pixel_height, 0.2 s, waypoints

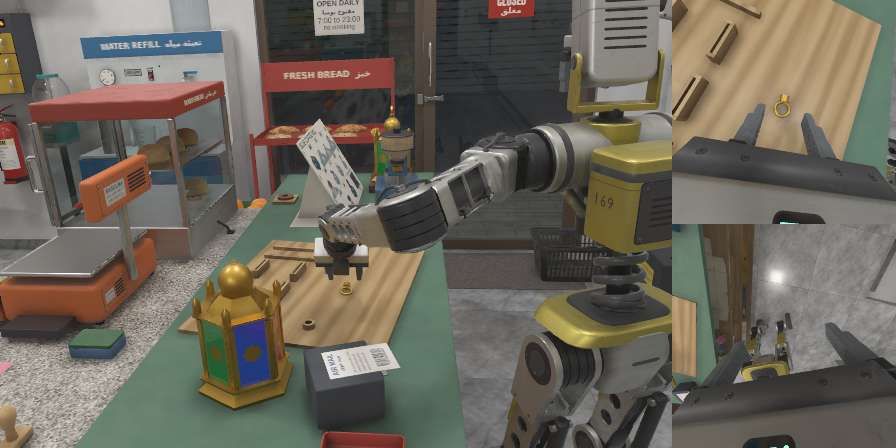R 612 188 1443, 0 100 0, 96 0 27, 110. L -7 534 1141, 4 80 60, 100 2 -9, 52. Base. Camera 603, -2 34 94, 100 5 0

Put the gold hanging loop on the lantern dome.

R584084416 L344276066519499497500 B500500500
